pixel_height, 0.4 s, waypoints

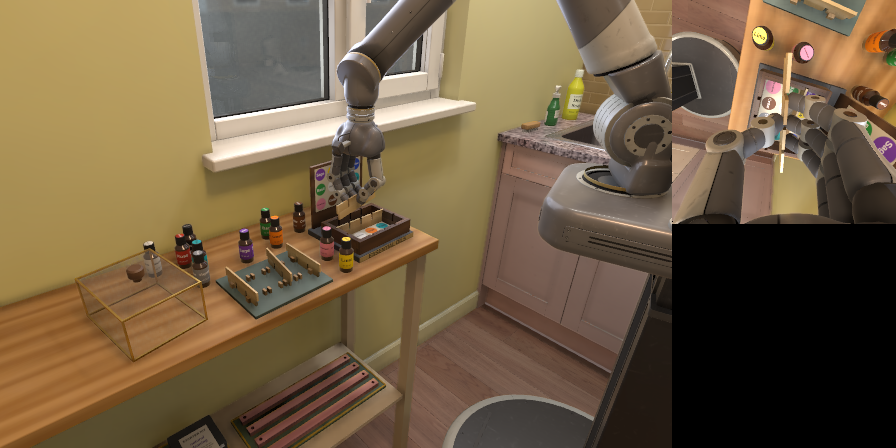R 48 402 945, -2 100 2, -82 -3 57, 0, tips 0 -11 175, 30 11 178, 0 10 178, -30 10 178. Base. Camera 543, 0 45 89, 100 1 0

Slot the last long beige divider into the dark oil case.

R370201109499526499501t500518491i500492497m500491496r500492497
